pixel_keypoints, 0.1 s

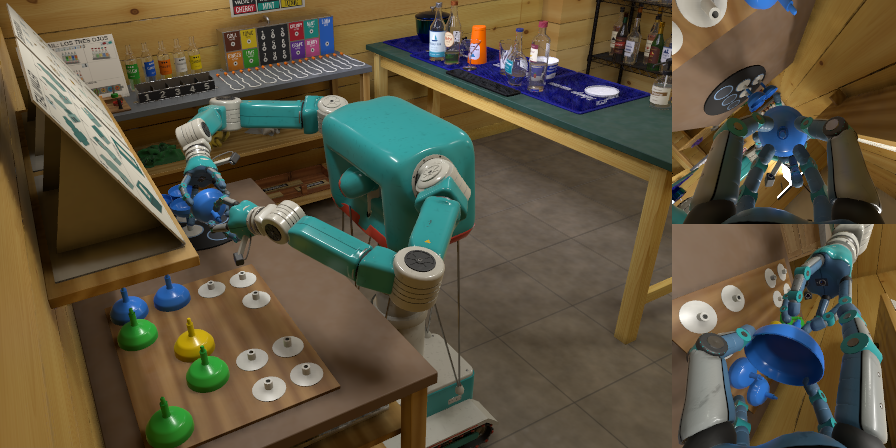R -302 -46 1435, 26 83 -49, -76 -13 -63, 75, tips 0 -48 123, 76 0 122, 0 41 123, -81 0 120. L -258 -12 1380, -72 -4 69, -64 43 -64, 35, tips 0 24 123, 24 0 123, 0 -24 123, -23 0 123. Base. Camera 871, -5 -87 -49

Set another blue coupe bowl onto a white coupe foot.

R361411497387474499359467501t500510499i501500499m500485497r495500497 L426496481381505480402489485t500501500i501500500m500499500r499500500 B500500500
